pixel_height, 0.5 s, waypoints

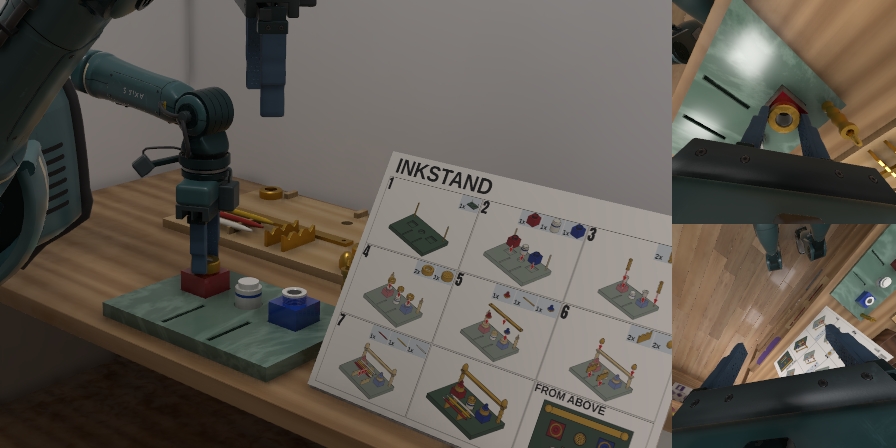R -60 212 1020, 0 100 0, -17 0 98, 110. L -166 545 1463, -1 100 0, 20 0 98, 41. Base. Camera 613, 1 32 95, 100 -3 0

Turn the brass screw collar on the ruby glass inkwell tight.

R263088401 L204258067499523499515 B500500500
